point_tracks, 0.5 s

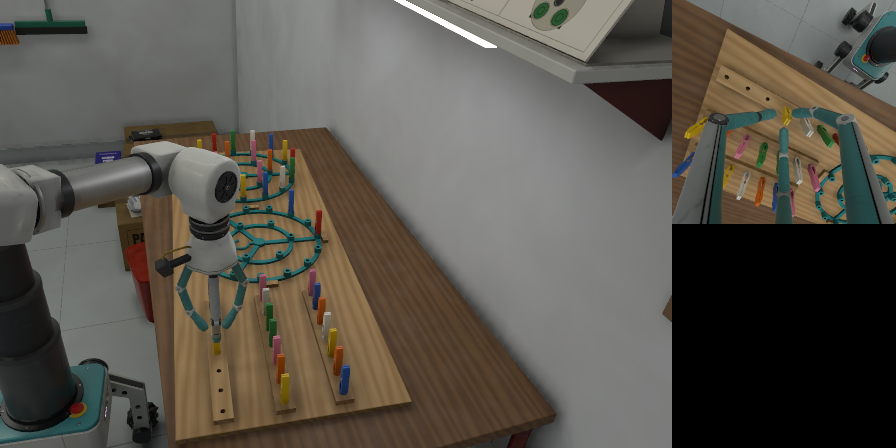R -207 179 954, -7 84 54, -24 -54 81, 27, tips 0 -20 199, 18 10 199, -17 10 199. Base. Camera 769, 7 -84 -54
0: (211.6, 272.2, 0.889)
1: (215.6, 336.9, 0.935)
2: (213.9, 317.7, 0.973)
3: (0.000, -0.020, 0.199)
4: (0.018, 0.010, 0.199)
5: (-0.017, 0.010, 0.199)
base: (0.000, 0.000, 0.000)

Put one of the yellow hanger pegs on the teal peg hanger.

0: (211.5, 277.9, 0.896)
1: (215.4, 342.1, 0.941)
2: (213.8, 322.7, 0.980)
4: (0.017, 0.010, 0.199)
